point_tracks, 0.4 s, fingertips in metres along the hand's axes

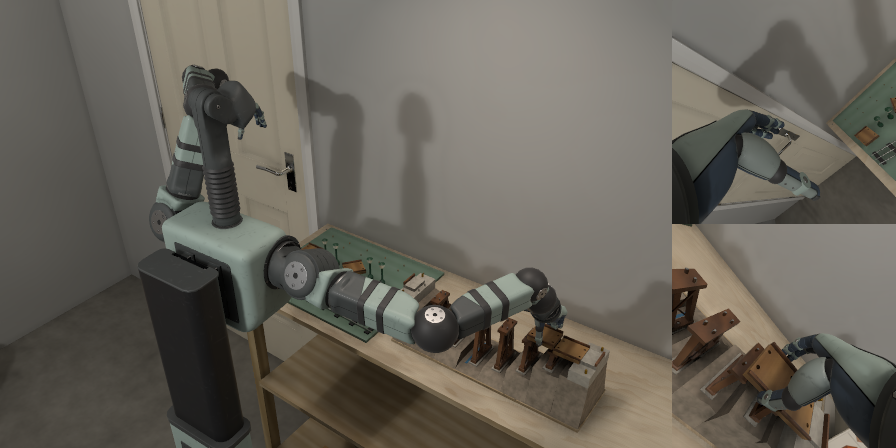R 488 256 1578, 7 85 53, 63 -44 63, 53, tips 13 8 105, 20 73 106, 6 73 105, -8 36 47. L -244 -273 1973, 6 85 52, -60 45 -66, 81, tips 13 10 103, 18 -89 104, 3 -89 105, -11 -90 102. Base. Camera 2092, -6 -85 -52
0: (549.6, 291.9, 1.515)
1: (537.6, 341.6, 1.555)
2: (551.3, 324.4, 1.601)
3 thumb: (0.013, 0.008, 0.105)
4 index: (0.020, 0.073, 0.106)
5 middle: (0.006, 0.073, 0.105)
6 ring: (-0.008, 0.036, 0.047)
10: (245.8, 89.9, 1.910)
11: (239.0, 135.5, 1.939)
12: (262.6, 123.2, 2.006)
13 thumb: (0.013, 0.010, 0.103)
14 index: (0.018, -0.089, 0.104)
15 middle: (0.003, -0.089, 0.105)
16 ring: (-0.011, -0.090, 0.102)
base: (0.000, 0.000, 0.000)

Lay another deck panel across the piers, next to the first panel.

0: (549.6, 295.7, 1.520)
1: (538.9, 343.3, 1.564)
2: (549.8, 329.6, 1.601)
3 thumb: (0.014, 0.024, 0.103)
4 index: (0.019, 0.066, 0.105)
5 middle: (0.006, 0.064, 0.104)
10: (245.8, 90.0, 1.910)
11: (239.0, 135.5, 1.939)
12: (262.6, 123.2, 2.006)
